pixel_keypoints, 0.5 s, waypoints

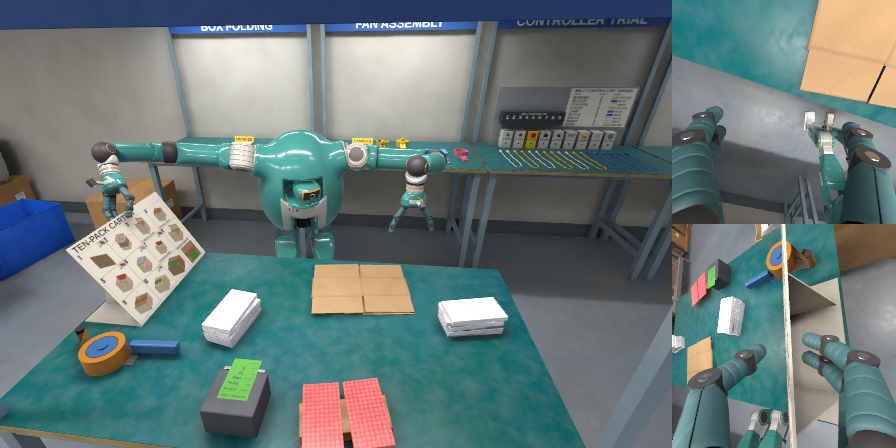R -701 -25 1155, 36 92 -14, -86 38 33, 39, tips 0 -29 146, 12 28 146, -12 28 147. L 274 14 1281, 1 89 46, -99 8 -12, 126, tips 0 75 145, 12 -74 147, -12 -74 147. Base. Camera 765, -1 -89 -46

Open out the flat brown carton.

R272407502289449500275463503t500501500i500500500m500500500 L576459500
